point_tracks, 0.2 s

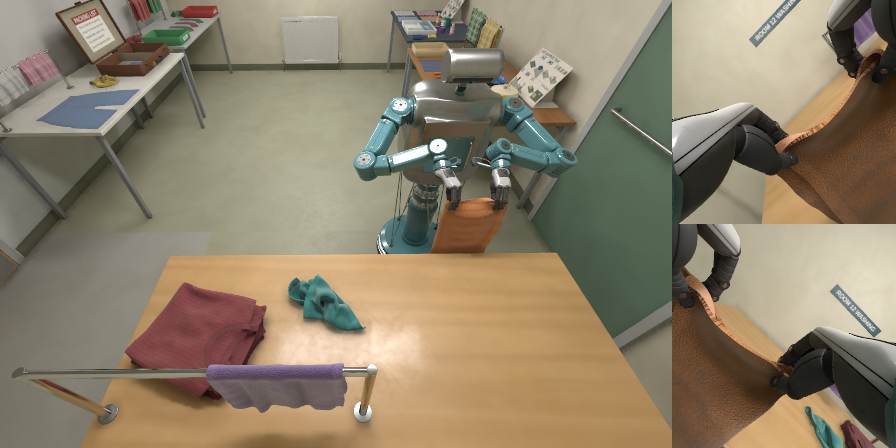R 423 -64 1123, 6 95 31, 9 31 -95, 3, tips 17 37 124, 22 54 125, 5 55 124. L 585 -64 1122, -4 95 32, 9 -31 94, 3, tips 16 -37 124, 21 -54 125, 5 -55 124. Base. Camera 1793, -1 -70 -72
0: (452.3, 173.1, 1.085)
1: (448.9, 204.9, 1.133)
2: (451.7, 206.5, 1.112)
3: (0.017, 0.037, 0.124)
4: (0.022, 0.054, 0.125)
5: (0.005, 0.055, 0.124)
10: (501.2, 172.9, 1.084)
11: (493.1, 204.7, 1.133)
12: (495.6, 206.3, 1.111)
13: (0.016, -0.037, 0.124)
14: (0.021, -0.054, 0.125)
15: (0.005, -0.055, 0.124)
base: (0.000, 0.000, 0.000)

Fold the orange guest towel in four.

0: (453.3, 176.5, 1.077)
1: (450.2, 208.8, 1.121)
2: (452.7, 210.1, 1.102)
3: (0.017, 0.056, 0.117)
4: (0.020, 0.044, 0.121)
5: (0.005, 0.051, 0.122)
10: (502.9, 176.1, 1.075)
11: (494.9, 208.4, 1.121)
12: (497.2, 209.8, 1.101)
13: (0.017, -0.056, 0.117)
14: (0.020, -0.044, 0.120)
15: (0.005, -0.050, 0.122)
